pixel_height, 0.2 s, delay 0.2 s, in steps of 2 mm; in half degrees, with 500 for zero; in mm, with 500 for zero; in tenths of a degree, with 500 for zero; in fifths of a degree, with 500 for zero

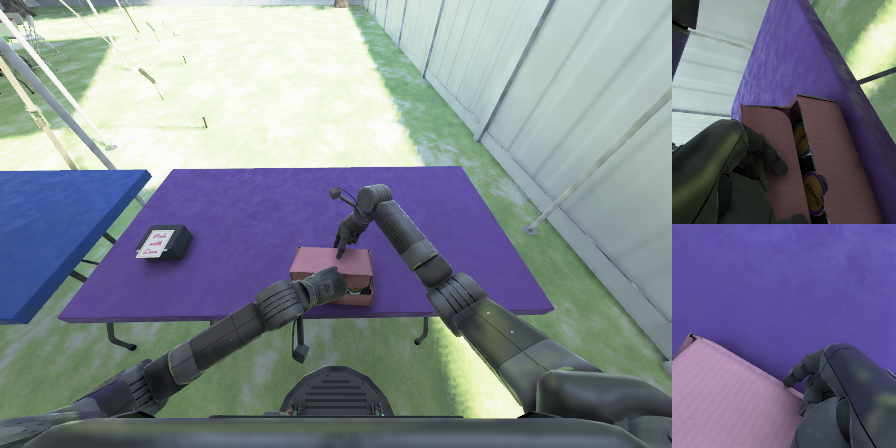R 5 597 409, -37 72 -58, -10 59 80, 52, tips 15 0 124, 15 90 126, 6 43 74, -10 41 66, -21 39 60. L -20 577 272, -11 85 52, -97 3 -24, 25, tips 14 -19 124, 15 -75 125, 7 -43 74, -10 -40 66, -22 -39 60. Base. Head 0 49. Camera 1453, 0 75 66, 100 0 0

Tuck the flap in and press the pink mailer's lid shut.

R336252425518506498501t498501500i500502499m500500500r500500500l500500500 L323291432509508514502t500500500i499496501m500500500r500500500l500500500 B500500500
